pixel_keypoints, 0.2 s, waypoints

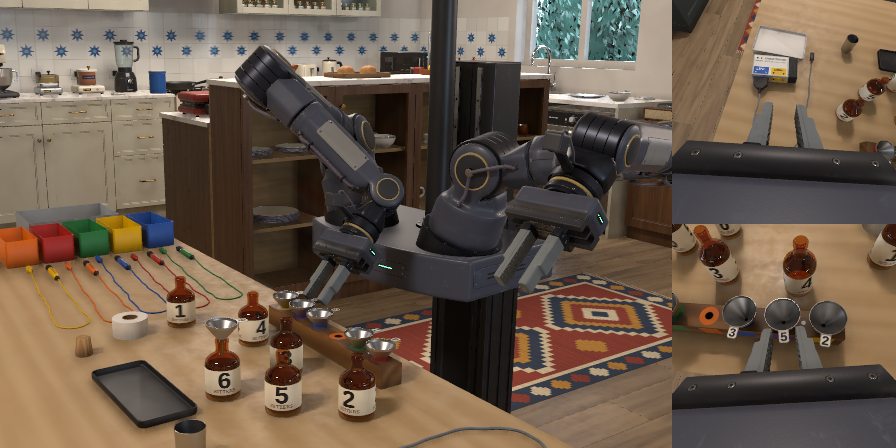R -32 122 1404, -53 78 -34, -69 -16 71, 26. L 217 64 972, -58 75 -32, -64 -18 75, 26. Camera 499, 1 -97 -22

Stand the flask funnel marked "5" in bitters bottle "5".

R517523500487606504475601496 L727467500
